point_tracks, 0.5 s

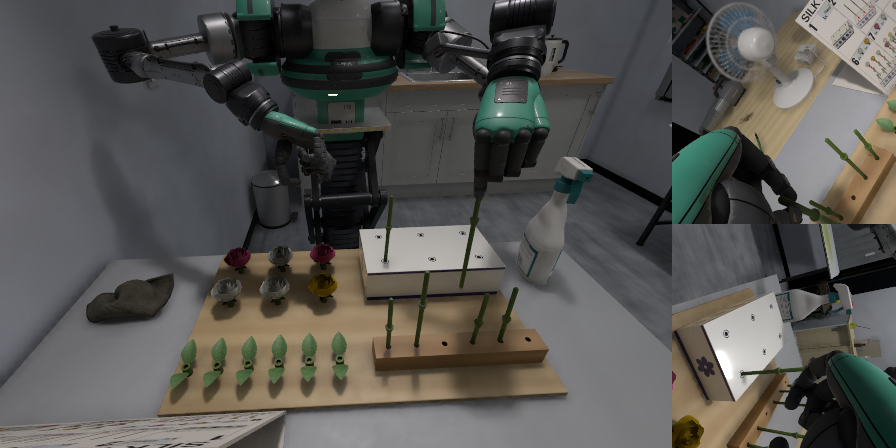R -48 -67 564, 19 98 2, 96 -19 22, 15, tips 17 26 106, 18 67 107, 7 44 74, -10 40 66, -22 39 60. L 197 -49 422, 6 86 50, 38 -49 79, 0, tips 15 -37 124, 17 -54 125, 7 -44 65, -10 -41 57, -21 -41 52. Base. Camera 1272, -3 -84 -54
0: (296.3, 120.5, 0.562)
1: (299.3, 187.6, 0.560)
2: (318.0, 184.6, 0.568)
3: (0.017, 0.026, 0.106)
4: (0.018, 0.067, 0.107)
5: (0.007, 0.044, 0.074)
6: (-0.010, 0.040, 0.066)
7: (-0.022, 0.039, 0.060)
10: (498.6, 91.8, 0.361)
11: (480.6, 184.1, 0.430)
12: (480.4, 189.9, 0.414)
13: (0.015, -0.037, 0.124)
14: (0.017, -0.054, 0.125)
15: (0.007, -0.044, 0.065)
16: (-0.010, -0.041, 0.057)
17: (-0.021, -0.041, 0.052)
base: (0.000, 0.000, 0.000)

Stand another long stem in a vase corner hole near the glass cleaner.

0: (296.3, 120.6, 0.562)
1: (299.1, 187.7, 0.560)
2: (318.1, 184.6, 0.568)
3: (0.017, 0.025, 0.106)
4: (0.018, 0.068, 0.107)
6: (-0.010, 0.040, 0.065)
7: (-0.021, 0.039, 0.060)
10: (526.1, 68.1, 0.430)
11: (503.9, 151.4, 0.498)
12: (504.6, 155.0, 0.482)
13: (0.017, -0.047, 0.121)
14: (0.018, -0.044, 0.122)
15: (0.007, -0.045, 0.063)
16: (-0.011, -0.043, 0.056)
